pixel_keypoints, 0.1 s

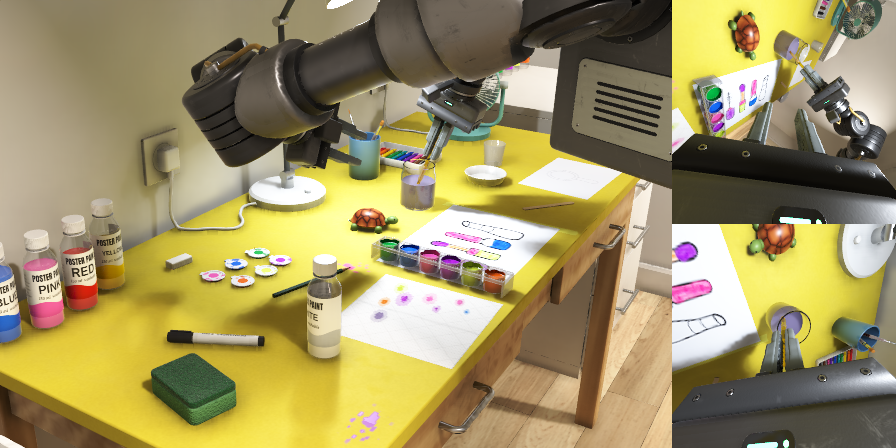R 178 -135 1515, -30 79 53, -80 -51 31, 5. L 31 -123 1329, 69 22 69, 22 -97 9, 33. Camera 591, 1 -92 -40

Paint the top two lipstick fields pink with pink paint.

R614303505595391505586385504 L465352500
